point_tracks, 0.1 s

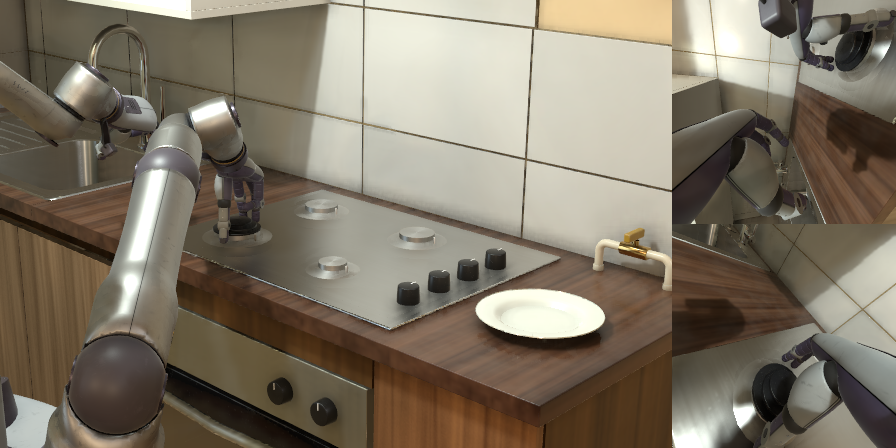R -179 2 2029, 1 95 32, 29 -30 91, 106, tips 17 -12 136, 28 115 137, 5 115 138, -11 31 88. L -384 -139 2042, -37 44 82, -81 28 -52, 42, tips 16 -7 137, 26 -94 138, 6 -36 98, -11 -31 88. Camera 654, 0 -95 -31
0: (234.0, 160.0, 1.992)
1: (223.0, 234.8, 1.973)
2: (248.9, 213.7, 2.086)
3: (0.017, -0.012, 0.136)
4: (0.028, 0.115, 0.137)
5: (0.005, 0.115, 0.138)
6: (-0.011, 0.031, 0.088)
10: (139.2, 112.3, 1.944)
11: (108.9, 150.9, 2.026)
12: (139.5, 142.5, 2.058)
13: (0.016, -0.007, 0.137)
14: (0.026, -0.094, 0.138)
15: (0.006, -0.036, 0.098)
16: (-0.011, -0.031, 0.088)

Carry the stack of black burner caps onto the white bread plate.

0: (234.1, 162.5, 1.993)
1: (223.1, 237.4, 1.974)
2: (249.0, 216.1, 2.088)
10: (139.2, 112.3, 1.944)
11: (109.0, 150.9, 2.026)
12: (139.4, 142.6, 2.058)
13: (0.016, -0.006, 0.137)
14: (0.027, -0.094, 0.138)
15: (0.005, -0.036, 0.098)
